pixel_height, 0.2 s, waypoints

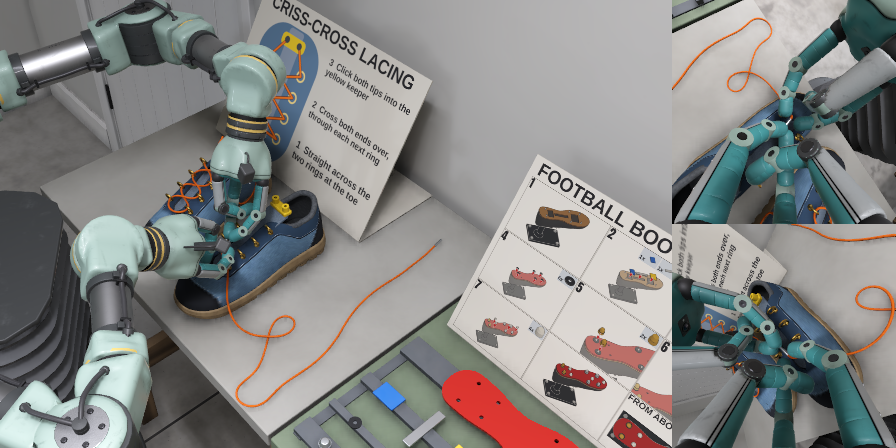R -171 881 864, 49 59 64, -40 80 -44, 18, tips 0 24 115, 12 7 147, -12 6 146. L -158 876 884, -17 87 -47, -75 -42 -50, 10, tips 0 -29 102, 5 -1 145, -6 -1 145. Base. Camera 1000, 0 70 72, 100 0 0

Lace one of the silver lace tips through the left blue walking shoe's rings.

R220243119500500500486t500500499i490495496m509495496 L231232124500500500510t500500500i482503489m517504489 B500500500
